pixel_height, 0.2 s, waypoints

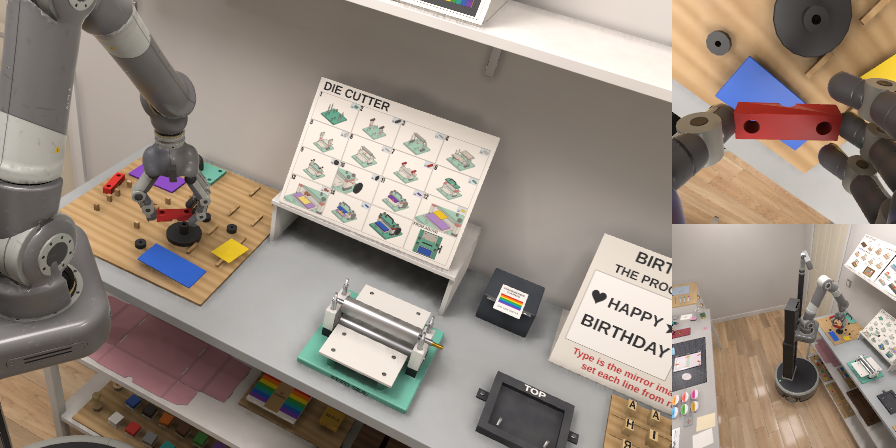R -232 873 1124, 2 100 1, 96 -2 26, 71, tips 0 -46 176, 30 39 177, 0 49 178, -30 40 177. Camera 1011, 9 60 79, 99 -15 0

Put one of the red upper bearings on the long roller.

R192216144500489500485t500505499i500500500m500491499r500500500
